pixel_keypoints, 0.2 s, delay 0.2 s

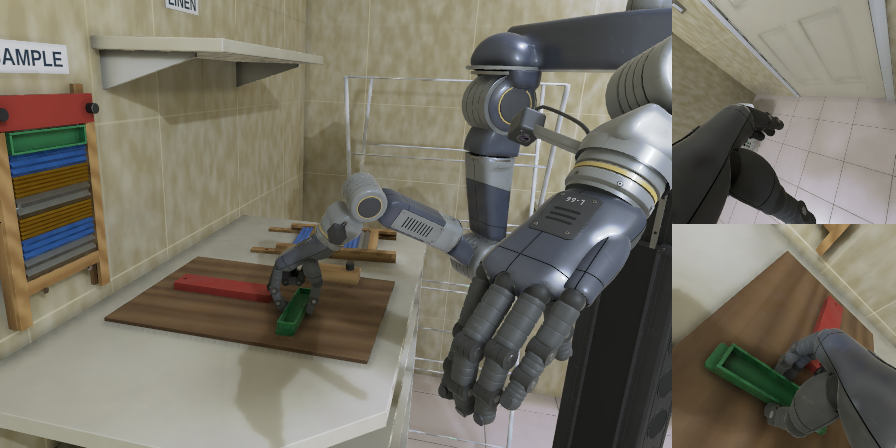R -74 148 912, -4 96 28, -98 -8 16, 31, tips 15 21 124, 23 67 125, 7 68 125, -10 41 66, -21 40 59. L 134 107 380, -3 96 28, 85 -12 51, 96, tips 15 12 123, 21 -106 124, 4 -106 125, -13 -107 122, -28 -104 102. Base. Camera 426, 4 -96 -28

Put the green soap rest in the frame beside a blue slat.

R460517497467611498450609495t501515497i500495499m499493498r500500497l500500497 L698482500 B500500500
